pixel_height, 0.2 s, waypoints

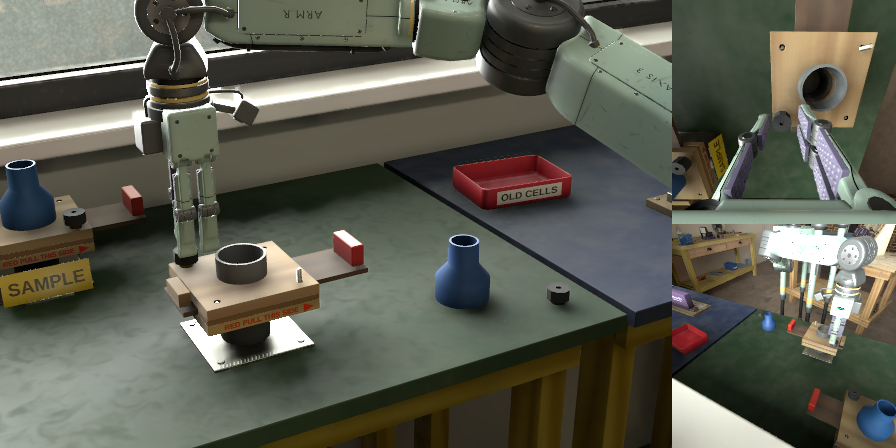R -170 420 957, 0 100 0, 46 0 -89, 36. Camera 542, -1 40 92, 100 2 0

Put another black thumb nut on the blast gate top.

R306207142500418499510
